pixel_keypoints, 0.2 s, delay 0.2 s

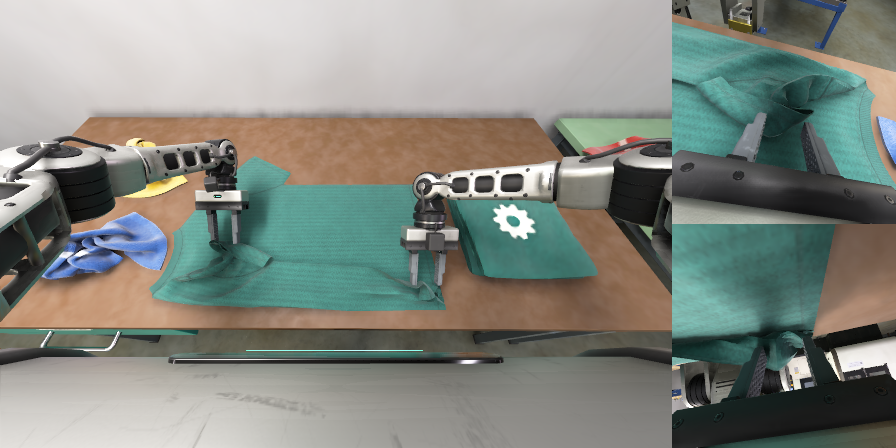R 206 126 513, 0 99 14, 100 0 0, 45. L -279 37 565, 0 99 14, -100 0 1, 44. Base. Head 0 58. Camera 1339, 0 -53 -85

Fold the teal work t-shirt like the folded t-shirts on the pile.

R597488464576566483608566483 L383435471374507486402507486 B500500500 E500500
